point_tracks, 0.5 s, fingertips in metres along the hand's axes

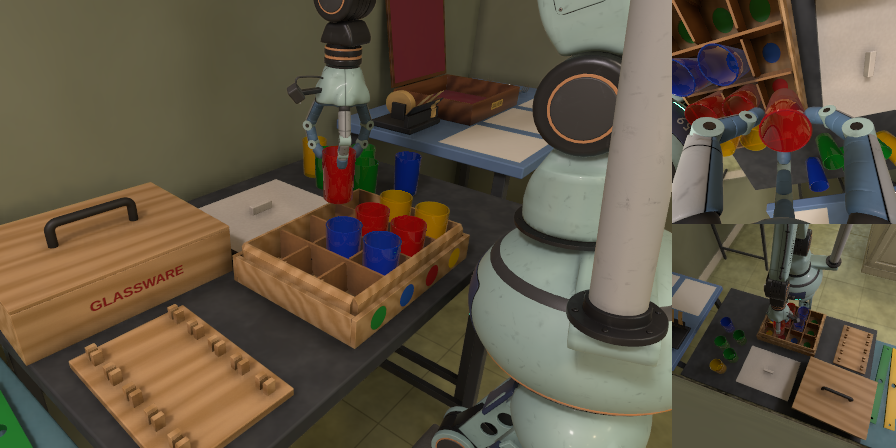R 6 -121 885, -3 88 47, -11 -47 88, 51, tips 0 -33 146, 30 18 146, -29 17 146. Base. Camera 482, 3 -89 -46
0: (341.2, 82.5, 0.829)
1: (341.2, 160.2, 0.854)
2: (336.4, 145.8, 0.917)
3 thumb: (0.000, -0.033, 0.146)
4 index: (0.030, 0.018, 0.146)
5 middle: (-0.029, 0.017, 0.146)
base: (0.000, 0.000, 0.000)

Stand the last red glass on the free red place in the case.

0: (341.3, 90.5, 0.828)
1: (340.8, 166.5, 0.859)
2: (337.0, 154.9, 0.908)
3 thumb: (0.000, -0.016, 0.140)
4 index: (0.009, 0.003, 0.137)
5 middle: (-0.007, 0.004, 0.137)
